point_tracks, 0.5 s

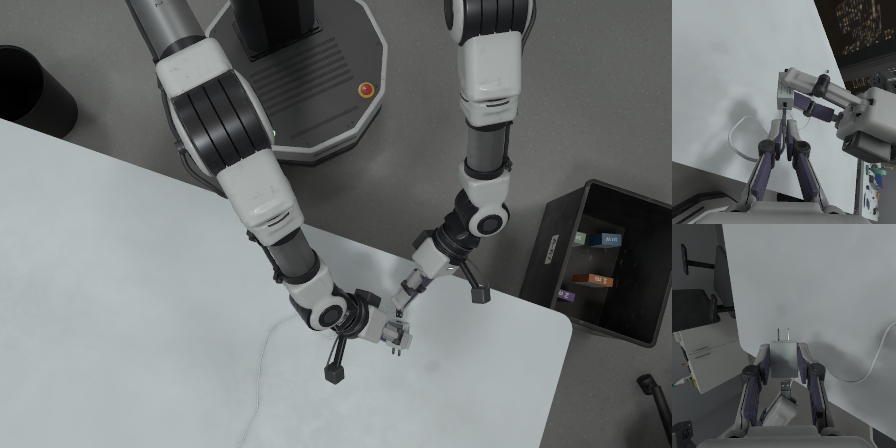R 101 197 981, 58 39 71, -74 -12 67, 33. L 116 131 980, -50 70 50, -68 4 -74, 5. Camera 1108, 1 -12 -99
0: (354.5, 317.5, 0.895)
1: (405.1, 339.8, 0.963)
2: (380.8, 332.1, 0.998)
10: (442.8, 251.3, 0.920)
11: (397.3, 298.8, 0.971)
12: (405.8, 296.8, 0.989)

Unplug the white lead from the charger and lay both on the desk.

0: (354.6, 317.5, 0.895)
1: (397.4, 337.7, 0.974)
2: (388.2, 334.7, 0.988)
10: (444.6, 235.4, 0.916)
11: (399.5, 283.4, 0.969)
12: (406.3, 282.0, 0.984)
